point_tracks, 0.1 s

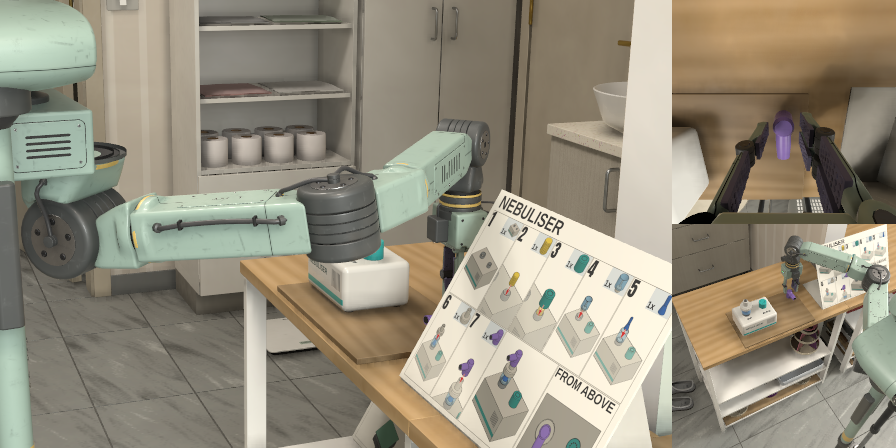R 184 117 1717, -1 97 26, 37 24 -90, 39. Camera 624, 2 -97 -26
0: (458.2, 223.8, 1.685)
1: (446.6, 293.6, 1.743)
2: (464.5, 305.4, 1.690)

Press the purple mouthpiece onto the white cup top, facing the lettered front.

0: (457.6, 234.9, 1.690)
1: (446.0, 304.2, 1.748)
2: (463.8, 316.3, 1.695)
